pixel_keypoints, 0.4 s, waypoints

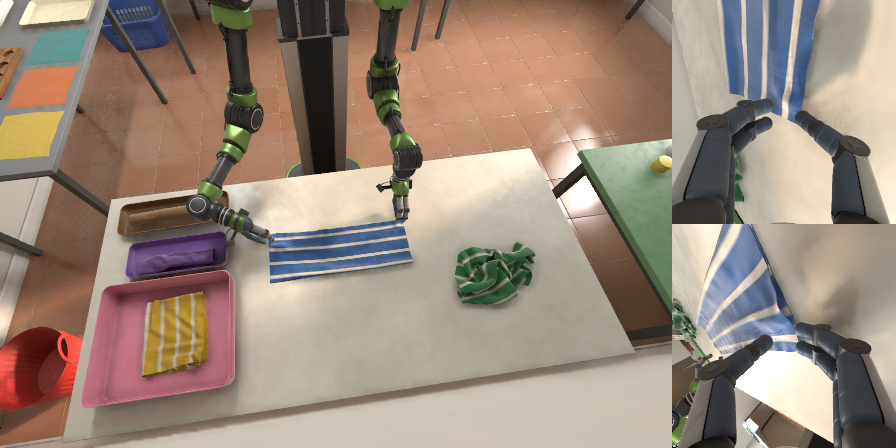R -244 50 1117, 63 46 63, -72 3 69, 24, tips 0 -21 145, 12 20 146, -12 20 146. L 228 -28 1150, 5 92 39, -11 -39 92, 24, tips 0 21 145, 12 -20 146, -12 -20 146. Base. Camera 1057, -1 -44 -90

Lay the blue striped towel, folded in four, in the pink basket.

R395491487428516484419516491t500498500i500502500m500502500 L563429496559474500563481491t500502500i500498500m500497500 B500501500
